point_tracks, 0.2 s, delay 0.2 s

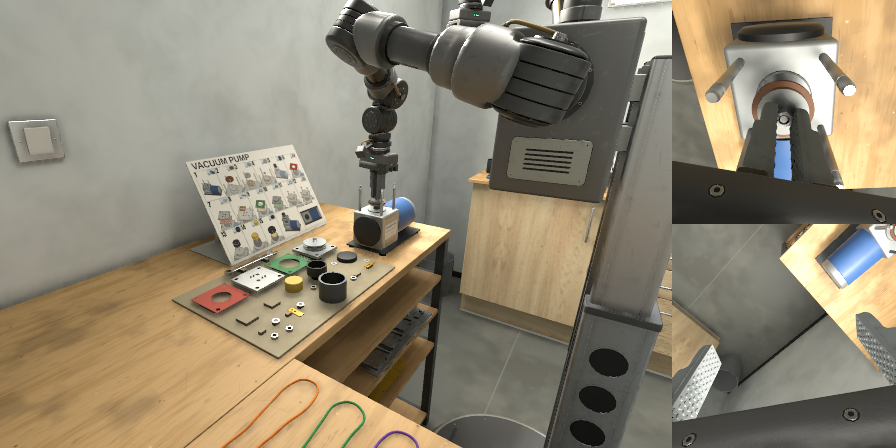R 376 -482 1080, 0 94 34, -91 13 -39, 110. L 119 -87 1078, 1 94 34, -61 -27 74, 12. Base. Camera 444, 0 -94 -34
0: (469.8, 10.2, 1.040)
1: (481.5, 57.9, 1.105)
2: (446.7, 56.2, 1.055)
10: (377.6, 151.3, 1.037)
11: (372.3, 191.8, 1.090)
12: (380.1, 194.1, 1.066)
base: (0.000, 0.000, 0.000)

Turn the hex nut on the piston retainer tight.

0: (469.8, 10.1, 1.040)
1: (481.6, 57.9, 1.105)
2: (446.7, 56.1, 1.055)
10: (377.8, 151.4, 1.036)
11: (377.4, 191.9, 1.090)
12: (375.1, 194.3, 1.065)
